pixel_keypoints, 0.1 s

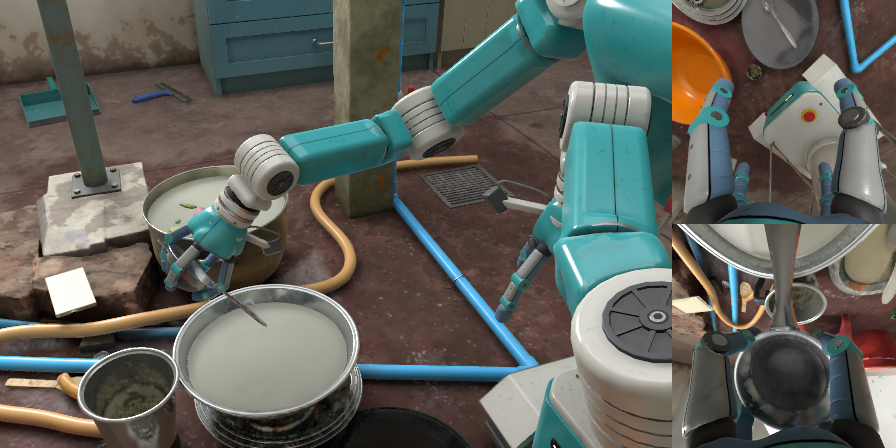R -222 81 921, -60 74 30, -31 13 -94, 55, tips 0 -40 122, 29 0 121, 0 28 121, -30 0 121. L 251 83 703, 1 84 54, -32 -51 80, 126, tips 0 73 123, 73 0 123, 0 -73 123, -73 0 123. Camera 895, -1 -84 -54

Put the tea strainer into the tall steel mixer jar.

R385493490340573474317581487t500511498i488497498m499491498r513497497 L744472500
